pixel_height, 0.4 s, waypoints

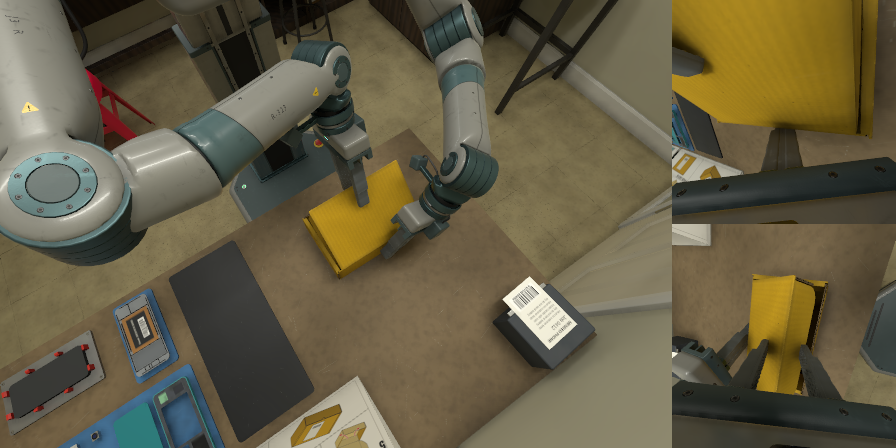R 5 580 291, 18 94 -29, -50 34 79, 51. L 78 677 189, -43 86 -27, 73 51 46, 0. Base. Camera 718, -5 93 35, 100 6 0

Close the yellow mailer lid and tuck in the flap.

R353194115499500500499 L387250040500500500500 B500500500
